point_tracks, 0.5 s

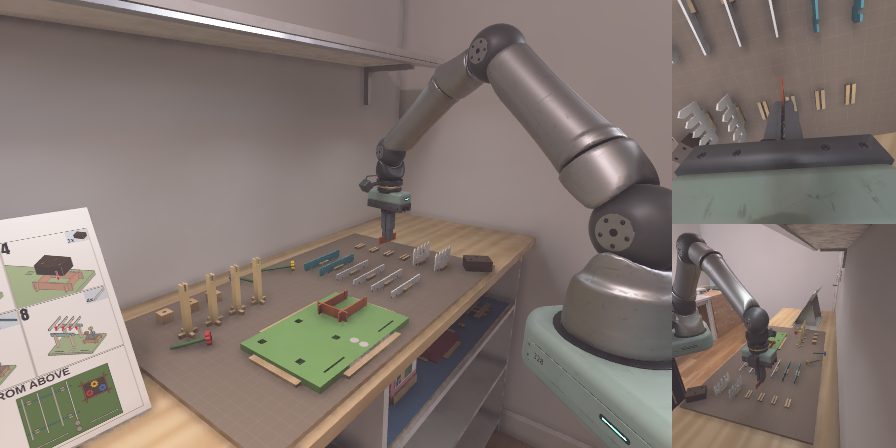R 140 28 1095, -1 96 27, -70 -20 69, 2. Base. Camera 1202, 0 -96 -27
0: (388.3, 189.9, 1.062)
1: (389.7, 234.3, 1.087)
2: (383.4, 232.5, 1.102)
base: (0.000, 0.000, 0.000)

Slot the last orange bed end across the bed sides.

0: (378.6, 192.5, 0.959)
1: (378.5, 241.7, 0.982)
2: (375.6, 239.2, 1.001)
